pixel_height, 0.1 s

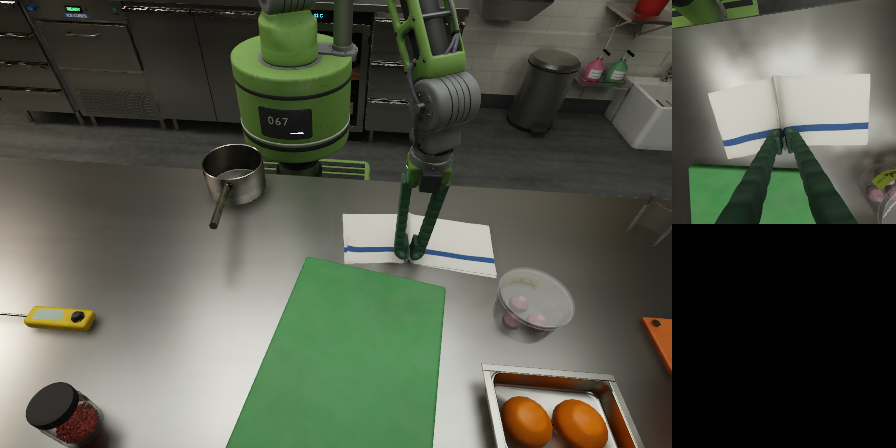R 160 584 512, 0 100 0, 100 0 -8, 4. Camera 611, 1 71 70, 100 -2 0

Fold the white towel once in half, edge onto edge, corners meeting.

R408245028500500500496
